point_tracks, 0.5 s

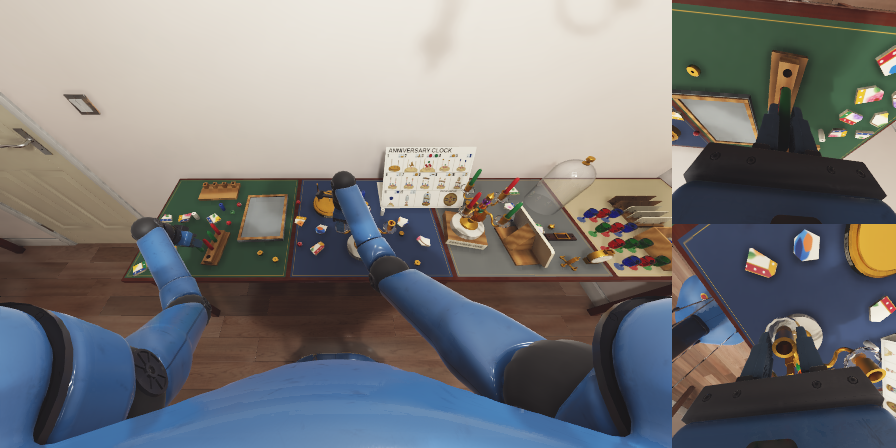R 23 2 886, 0 59 81, 24 -79 57, 35. L -550 77 878, 3 27 96, -100 -8 6, 18. Base. Head -1 54. Camera 1681, 0 -58 -81
0: (341.6, 203.5, 0.789)
1: (339.3, 228.9, 0.871)
2: (342.3, 218.0, 0.902)
10: (172.3, 236.1, 0.763)
11: (190.0, 242.3, 0.879)
12: (199.4, 243.1, 0.877)
base: (0.000, 0.000, 0.000)
head: (-0.010, 0.950)

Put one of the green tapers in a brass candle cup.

0: (341.3, 203.6, 0.789)
1: (346.0, 227.2, 0.876)
2: (335.5, 219.8, 0.897)
10: (172.3, 236.1, 0.763)
11: (190.8, 242.4, 0.879)
12: (198.6, 243.1, 0.877)
